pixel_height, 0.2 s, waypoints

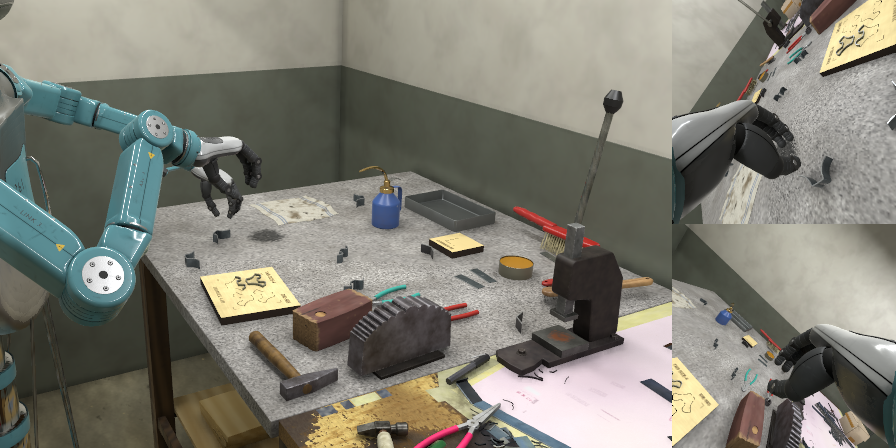R -168 410 1283, 36 88 30, 71 -47 52, 24, tips 15 27 125, 24 67 125, 7 66 125. L -276 629 1750, 15 98 10, -96 11 27, 25, tips 15 -27 124, 24 -66 126, 7 -67 125. Base. Camera 717, 1 35 94, 100 -2 0

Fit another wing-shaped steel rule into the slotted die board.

R241185306500500500499t500500500i500500500m500499500 L221211080493507512501t500500500i500499500m500500500 B500500500
